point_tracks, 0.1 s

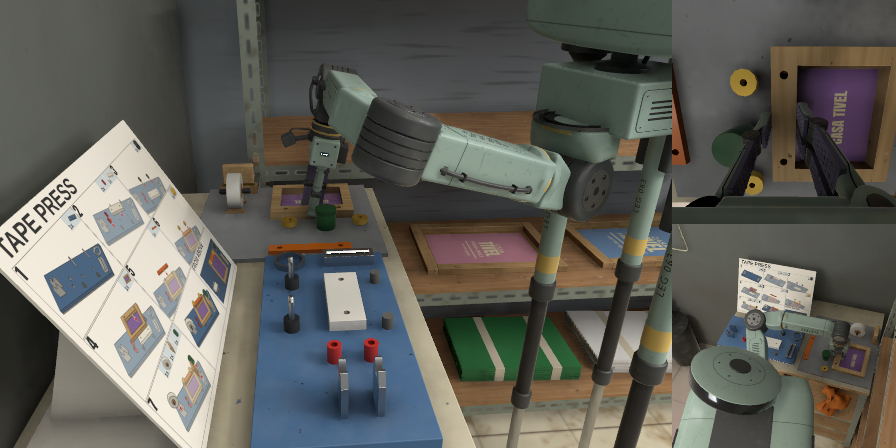R -48 -41 1108, -20 90 40, -6 -41 91, 29. Base. Camera 1311, 0 -91 -42
0: (322.7, 147.3, 1.060)
1: (312.1, 207.8, 1.085)
2: (311.5, 198.6, 1.130)
base: (0.000, 0.000, 0.000)

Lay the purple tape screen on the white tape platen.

0: (322.7, 137.8, 1.052)
1: (311.9, 197.8, 1.083)
2: (311.5, 191.2, 1.116)
